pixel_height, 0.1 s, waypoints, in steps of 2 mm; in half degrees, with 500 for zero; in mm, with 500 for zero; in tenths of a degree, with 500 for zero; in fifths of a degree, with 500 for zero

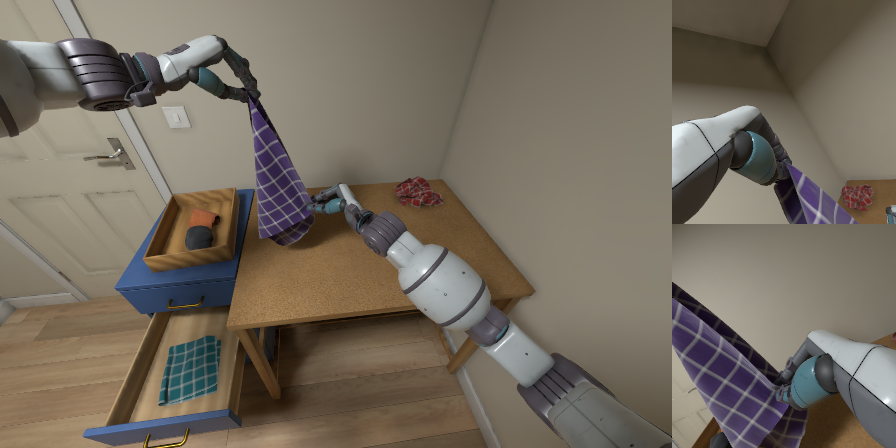R -67 447 598, -87 39 28, 21 -23 95, 0, tips 20 49 154, 32 62 155, 6 60 154. L -185 148 604, 56 66 50, -43 75 -50, 0, tips 16 -49 154, 26 -60 154, 6 -63 156. Base. Head -7 41. Camera 1506, 0 66 75, 100 0 0

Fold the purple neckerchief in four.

R321200533505498488501t504528489i497480492m501492496 L247097675497488501500t508470488i502516493m501511494 B501500500 E501501
